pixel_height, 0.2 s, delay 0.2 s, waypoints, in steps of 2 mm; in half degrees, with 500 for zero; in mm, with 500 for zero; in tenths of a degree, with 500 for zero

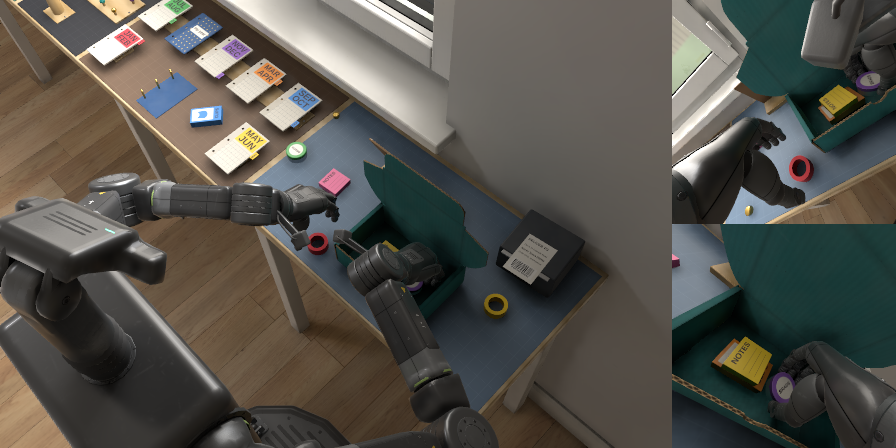R 39 1163 598, 0 100 -1, 72 1 70, 40, tips 16 16 124, 21 71 125, 4 72 125, -12 66 122, -27 67 110. L -144 1118 693, 0 100 1, -72 0 -70, 78, tips 15 0 125, 21 -94 126, 4 -93 126, -12 -94 122, -28 -95 107. Base. Camera 2007, -8 84 53, 100 9 0

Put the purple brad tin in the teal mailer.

R410278422500500500485t500508499i500497499m500496499r500501500l500500500 L316232440499500500498t499500500i500502500m500502500r500503500l501510503 B500500500
